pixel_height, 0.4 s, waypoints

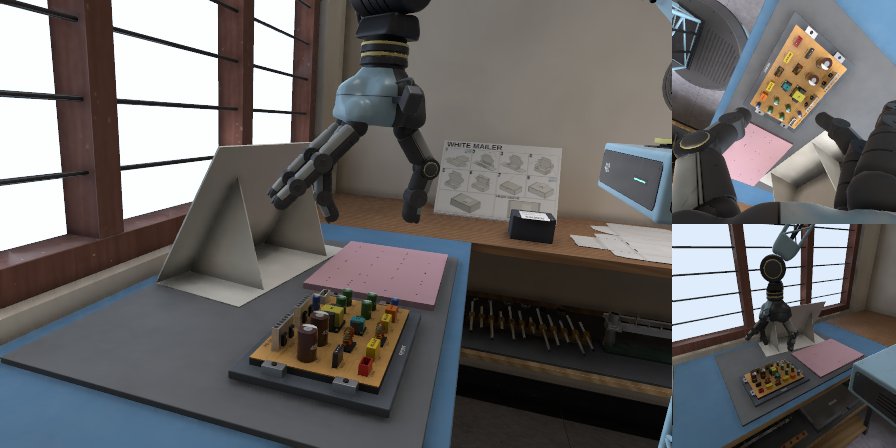R 54 114 590, -1 100 0, -97 -1 -23, 89, tips 0 -57 176, 30 125 157, 0 55 179, -30 124 157. Base. Camera 330, 1 23 97, 100 -6 0

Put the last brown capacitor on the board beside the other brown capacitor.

done
